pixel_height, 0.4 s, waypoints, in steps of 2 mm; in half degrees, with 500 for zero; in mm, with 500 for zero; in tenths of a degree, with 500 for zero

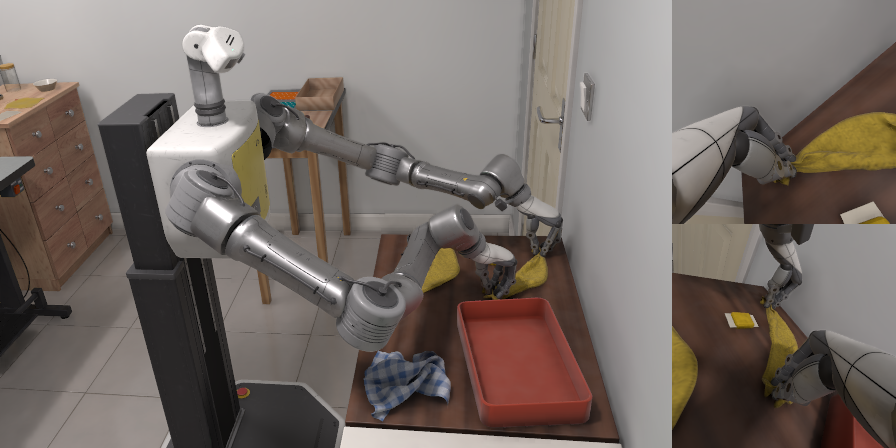R 303 884 1268, 2 100 1, 96 -3 28, 0, tips 17 39 136, 26 52 135, 7 52 136, -11 51 132. L 460 884 1423, 2 100 0, -96 2 26, 0, tips 16 -37 136, 25 -52 135, 6 -53 136, -11 -52 132. Base. Camera 1681, -4 47 88, 100 8 0

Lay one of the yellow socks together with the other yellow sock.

R492243459500500500501t503525491i497491496m499494497r500500500 L539207459500500500500t504474491i497510496m500507497r500499500 B500500500
